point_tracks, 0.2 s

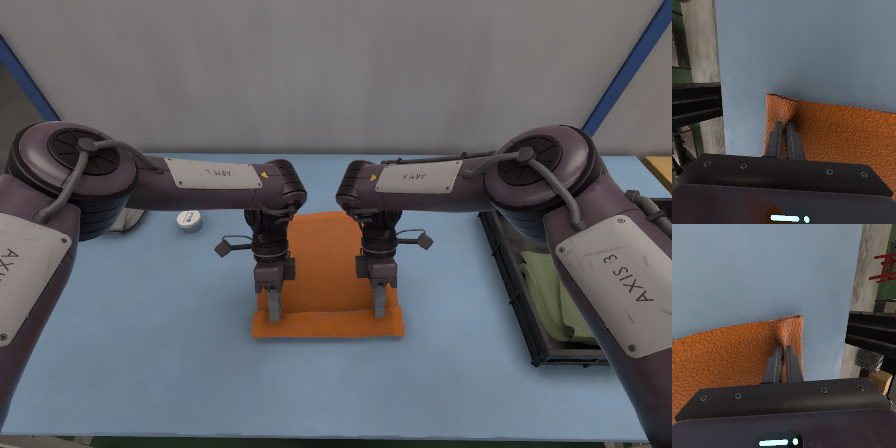R 86 173 668, 3 96 26, 5 26 -96, 6. L -122 179 664, 2 96 26, -4 -26 96, 6. Base. Head 0 49. Camera 647, 0 -65 -76
0: (378.2, 252.6, 0.637)
1: (376.6, 305.4, 0.680)
2: (378.9, 311.8, 0.656)
10: (270.0, 256.3, 0.632)
11: (275.3, 309.2, 0.676)
12: (273.5, 315.9, 0.651)
base: (0.000, 0.000, 0.000)
head: (0.001, 0.851)

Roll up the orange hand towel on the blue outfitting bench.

0: (378.7, 252.2, 0.633)
1: (376.2, 302.4, 0.688)
2: (380.2, 314.2, 0.644)
10: (269.1, 256.3, 0.627)
11: (275.4, 306.4, 0.683)
12: (272.2, 318.7, 0.639)
